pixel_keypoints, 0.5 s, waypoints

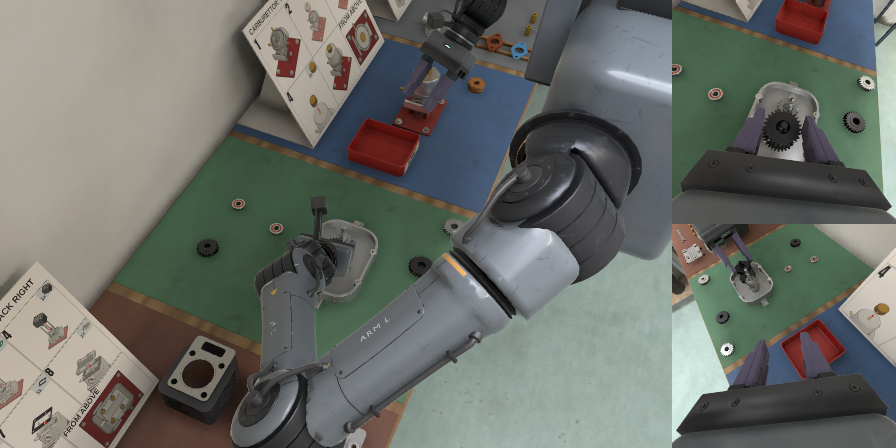R 164 -249 1329, -54 80 26, -66 -60 46, 45. L -4 39 1227, 19 -13 97, 96 22 -16, 53. Base. Camera 1068, 1 -62 -78

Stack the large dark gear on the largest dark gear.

R618231500 L483559515513547514481536513
